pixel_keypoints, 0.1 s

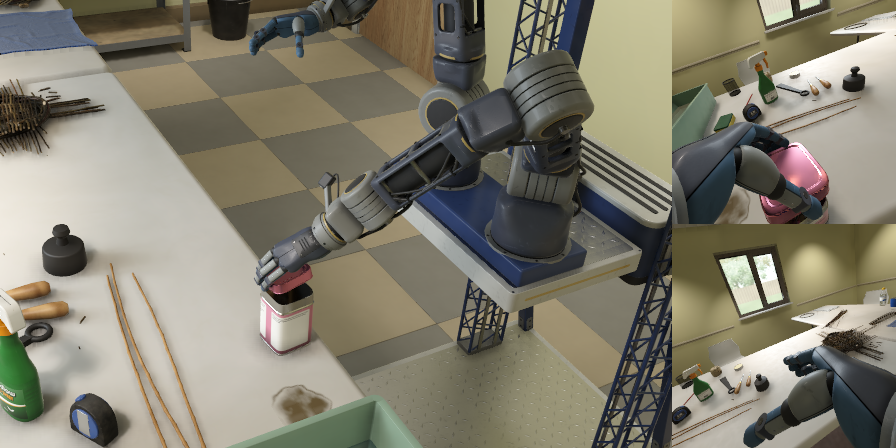R -119 -353 1710, -29 81 -50, -96 -22 18, 81, tips 13 -10 103, 18 89 104, 3 90 105, -11 90 102. L -95 73 1450, -30 45 84, 82 -33 47, 72, tips 12 7 104, 18 -74 106, 3 -81 105, -11 -81 102. Camera 1022, 6 -83 -55

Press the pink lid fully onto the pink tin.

R459176500464244500417230500 L459524504461559501424583507t500475503i499510499m501511500r500504500
